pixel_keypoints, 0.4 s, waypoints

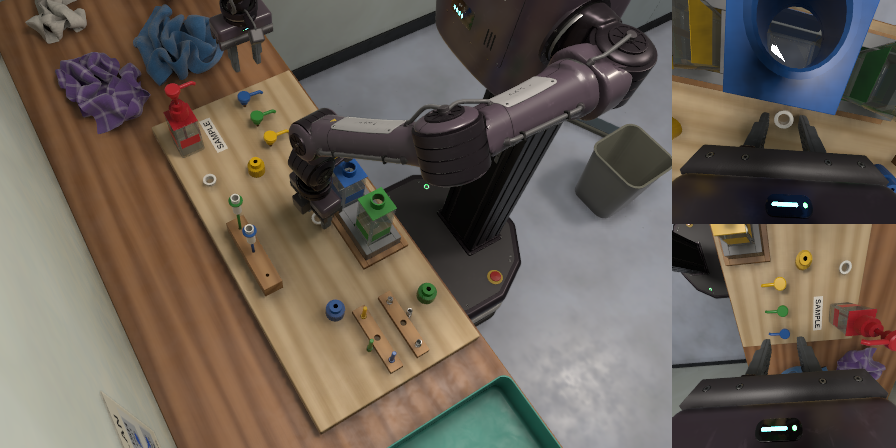R -184 -334 1249, -4 48 88, -86 43 -27, 37. L -37 -20 1276, 3 43 90, 61 70 -36, 42. Base. Camera 1168, 3 -48 -88

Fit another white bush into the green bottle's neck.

R404188500 L478445504491502504473471504 B500500500
